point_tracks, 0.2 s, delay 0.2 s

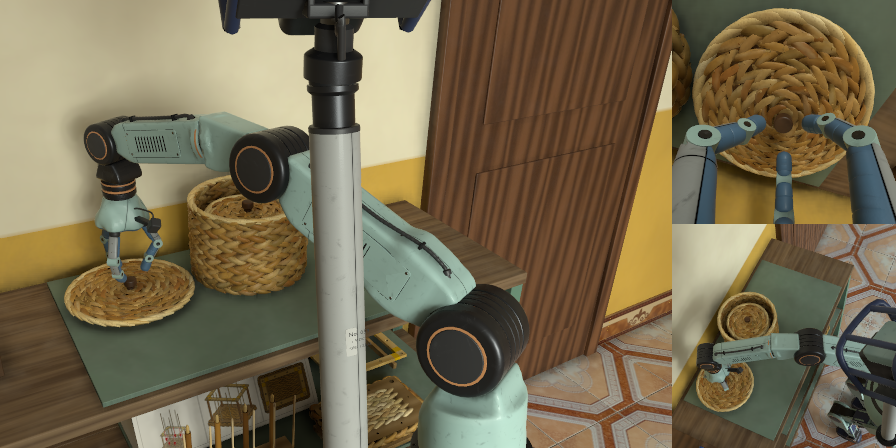R -393 81 1282, -3 90 43, -92 15 -37, 44, tips 0 -30 146, 26 15 147, -27 15 146. Base. Camera 717, 4 -90 -43
0: (120.4, 208.2, 1.230)
1: (144.3, 263.2, 1.294)
2: (109.2, 269.0, 1.270)
3: (0.000, -0.030, 0.146)
4: (0.026, 0.015, 0.147)
5: (-0.027, 0.015, 0.146)
base: (0.000, 0.000, 0.000)

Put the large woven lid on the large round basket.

0: (121.7, 220.6, 1.240)
1: (137.8, 275.8, 1.299)
2: (118.3, 279.2, 1.286)
3: (0.000, -0.015, 0.144)
4: (0.010, 0.006, 0.143)
5: (-0.011, 0.006, 0.143)
